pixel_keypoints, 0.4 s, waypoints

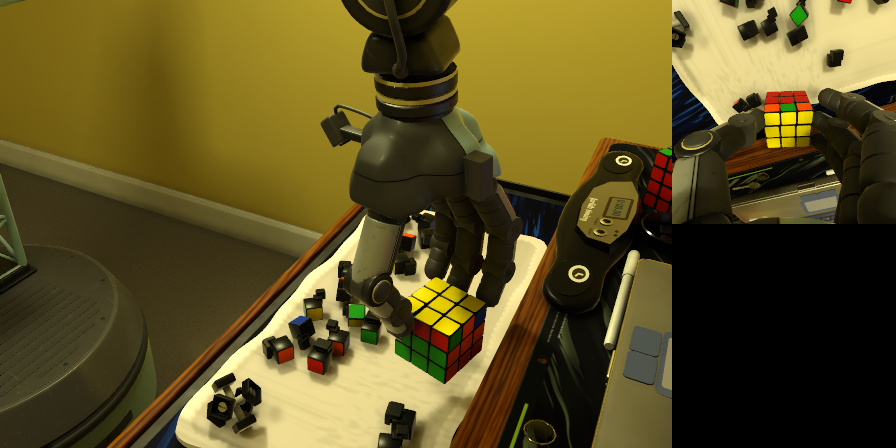R 78 63 584, 10 85 51, 75 -41 52, 51, tips 0 -33 175, 30 47 178, 0 41 180, -30 47 178. Camera 487, 0 -85 -53

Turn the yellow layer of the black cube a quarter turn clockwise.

R582460493579666498593603508t500516495m500477495r500500500
